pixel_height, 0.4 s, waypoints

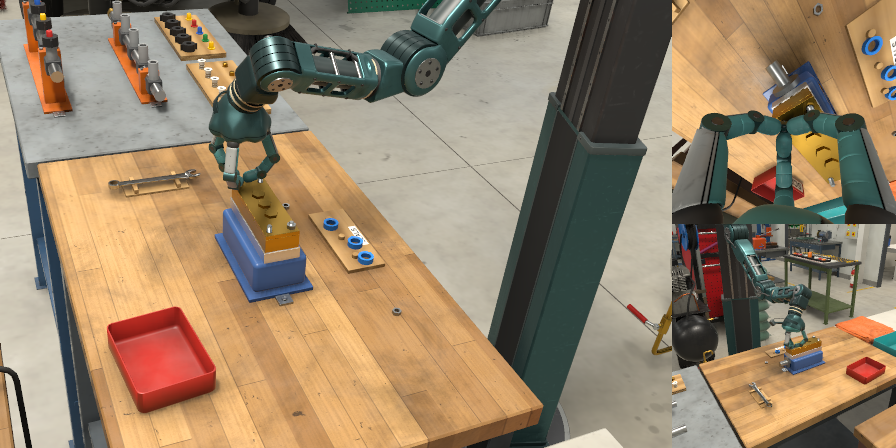R -100 686 1138, 1 100 -1, 76 -1 -65, 8, tips 0 -13 136, 11 6 136, -10 6 136. Base. Camera 807, 5 55 83, 100 -9 0

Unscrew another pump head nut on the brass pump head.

R238183119500394501492t500506497i493496495m506496496 B500500500
